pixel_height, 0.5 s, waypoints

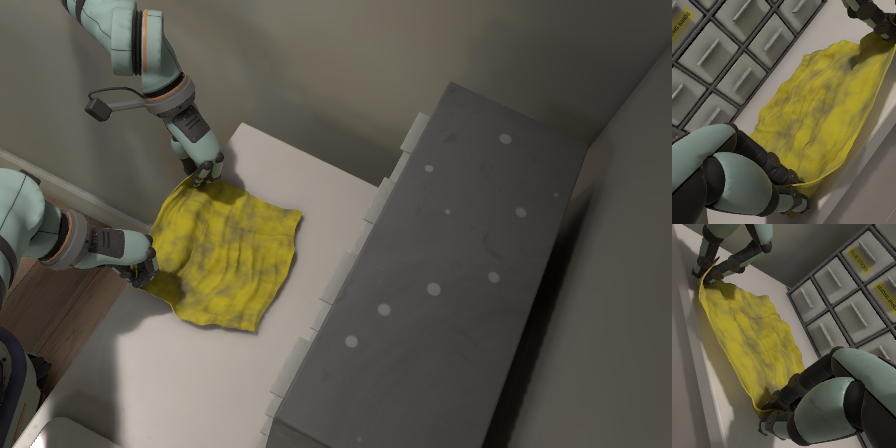R -124 830 377, 11 99 -5, 98 -10 14, 0, tips 14 34 105, 20 43 106, 6 39 106. L -65 842 532, -1 100 0, -82 0 57, 0, tips 14 -33 106, 19 -42 105, 7 -41 107. Camera 874, 13 86 49, 99 -14 0

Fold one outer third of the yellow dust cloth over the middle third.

R144276051511505531500t500521491i497487494m498494496 L204177039511498528501t501477492i497513494m497508496
